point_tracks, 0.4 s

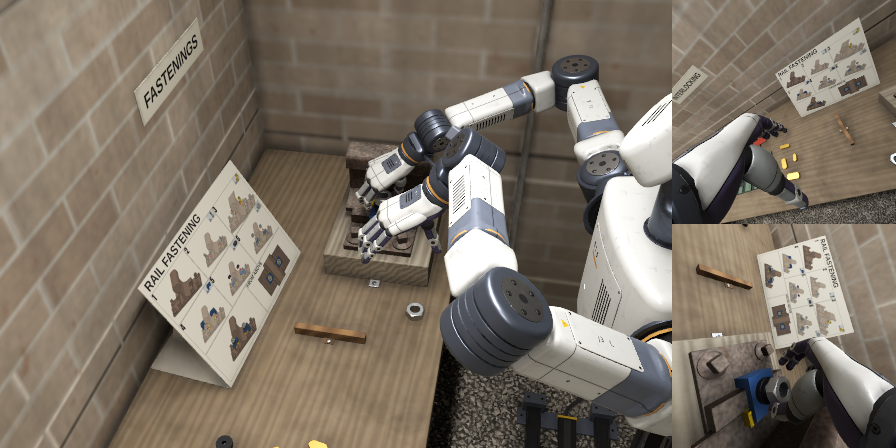R 105 -58 1644, -8 50 86, -92 30 -26, 57, tips 11 9 124, 24 81 125, 6 81 125, -10 40 66, -21 39 59. L 111 39 1189, 6 75 66, 100 0 -8, 96, tips 15 12 123, 21 -106 124, 4 -106 125, -13 -107 122, -28 -104 102. Base. Camera 1223, -6 -75 -66
0: (387.7, 169.0, 1.540)
1: (394.7, 193.4, 1.654)
2: (365.2, 203.1, 1.633)
3: (0.011, 0.009, 0.124)
4: (0.024, 0.081, 0.125)
5: (0.006, 0.081, 0.125)
6: (-0.010, 0.040, 0.066)
7: (-0.021, 0.039, 0.059)
10: (401.1, 190.9, 1.109)
11: (435.4, 246.3, 1.184)
12: (366.2, 246.2, 1.193)
13: (0.015, 0.012, 0.123)
14: (0.021, -0.106, 0.124)
15: (0.004, -0.106, 0.125)
16: (-0.013, -0.107, 0.122)
17: (-0.028, -0.104, 0.102)
base: (0.000, 0.000, 0.000)

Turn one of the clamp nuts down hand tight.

0: (368.5, 174.2, 1.532)
1: (376.3, 198.7, 1.645)
2: (347.9, 207.9, 1.626)
3: (0.017, 0.013, 0.124)
4: (0.024, 0.080, 0.125)
10: (400.5, 191.2, 1.109)
11: (434.8, 246.6, 1.184)
12: (365.6, 246.5, 1.193)
